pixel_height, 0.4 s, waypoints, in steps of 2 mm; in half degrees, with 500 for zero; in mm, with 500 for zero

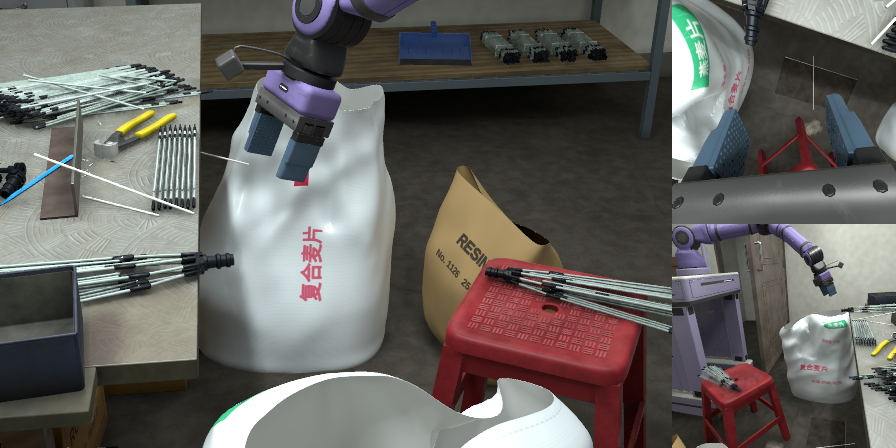R -75 480 1117, -37 92 -15, -54 -9 83, 69. Camera 1299, 0 46 89, 100 0 0

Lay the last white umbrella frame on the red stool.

R197186406477537527500
